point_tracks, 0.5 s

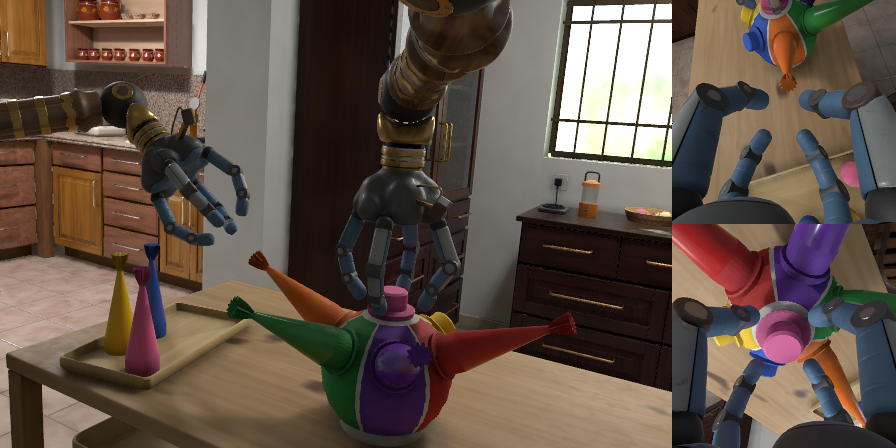R 80 99 877, -6 98 19, -91 -13 39, 78, tips 0 -49 179, 48 0 179, 0 48 179, -49 0 179. L -190 -4 1017, 66 73 -20, -12 -17 -98, 52, tips 0 36 179, 36 0 179, 0 -35 178, -35 0 179. Camera 466, 6 -98 -19
0: (397.5, 209.7, 0.854)
1: (423.6, 298.0, 0.858)
2: (359.2, 285.9, 0.896)
3: (0.000, -0.049, 0.179)
4: (0.048, 0.000, 0.179)
5: (0.000, 0.048, 0.179)
6: (-0.049, 0.000, 0.179)
10: (177.8, 169.6, 1.041)
11: (214.6, 216.9, 0.982)
12: (227.4, 224.3, 1.052)
13: (0.000, 0.036, 0.179)
14: (0.036, 0.000, 0.179)
15: (0.000, -0.035, 0.178)
16: (-0.035, 0.000, 0.179)

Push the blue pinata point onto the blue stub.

0: (397.4, 209.7, 0.854)
1: (410.0, 299.7, 0.847)
2: (372.1, 284.6, 0.906)
3: (0.000, -0.038, 0.176)
4: (0.035, 0.000, 0.176)
5: (0.000, 0.035, 0.176)
6: (-0.037, 0.000, 0.175)
10: (160.7, 133.3, 1.067)
11: (184.1, 193.9, 1.028)
12: (191.8, 197.9, 1.101)
13: (0.000, 0.036, 0.178)
14: (0.035, 0.000, 0.178)
15: (0.000, -0.036, 0.178)
